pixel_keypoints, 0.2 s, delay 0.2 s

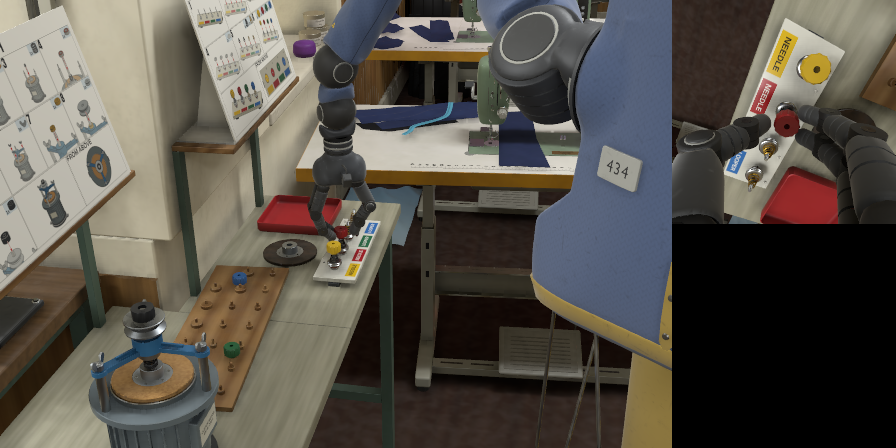R 13 8 1931, 4 89 44, -99 10 -11, 29, tips 0 -27 177, 15 25 178, -15 25 178. Base. Camera 936, -4 -90 -44

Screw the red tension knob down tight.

R502426500511495509497511491t500498500i500502500m500502500 B500500500
